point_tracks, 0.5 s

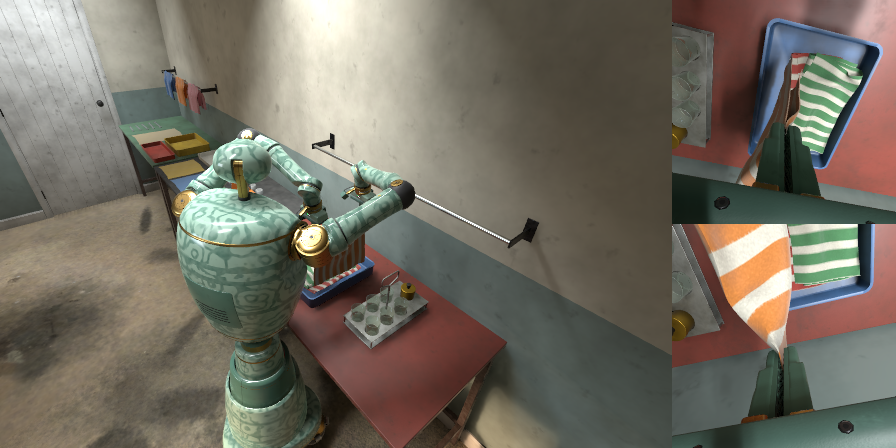R 119 -38 1442, 9 79 61, -63 -43 64, 3. L -72 39 1317, 9 78 62, -63 -44 64, 3. Base. Camera 1084, 2 -84 -55
0: (361.8, 190.3, 1.369)
1: (364.8, 215.2, 1.435)
2: (361.1, 213.0, 1.450)
10: (312.5, 207.9, 1.243)
11: (314.8, 231.7, 1.324)
12: (318.2, 234.3, 1.310)
base: (0.000, 0.000, 0.000)

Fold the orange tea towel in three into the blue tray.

0: (361.9, 190.9, 1.371)
1: (364.6, 215.7, 1.438)
2: (361.4, 213.7, 1.451)
10: (312.3, 208.7, 1.245)
11: (314.8, 232.5, 1.325)
12: (317.9, 234.9, 1.312)
